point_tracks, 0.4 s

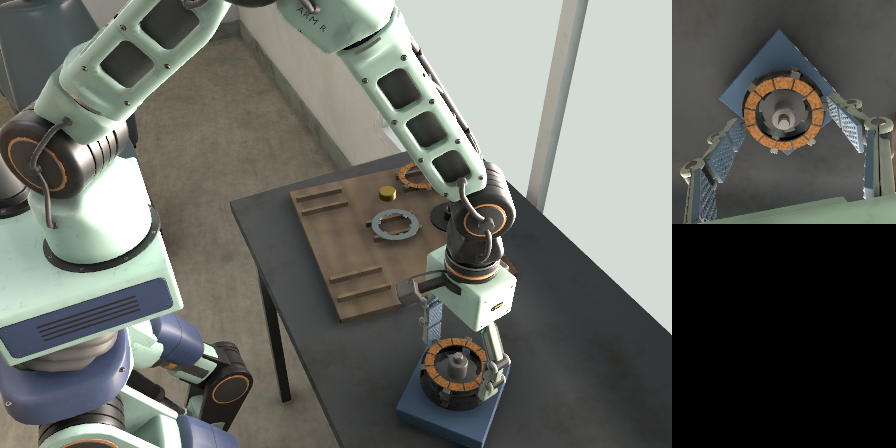R 169 187 865, 5 76 65, -55 -52 65, 102. Base. Camera 800, -5 -76 -65
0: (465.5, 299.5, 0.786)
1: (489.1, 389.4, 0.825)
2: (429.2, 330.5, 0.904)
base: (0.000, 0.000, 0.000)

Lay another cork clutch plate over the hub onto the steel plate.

0: (465.0, 303.8, 0.792)
1: (487.9, 392.4, 0.831)
2: (429.4, 334.4, 0.909)
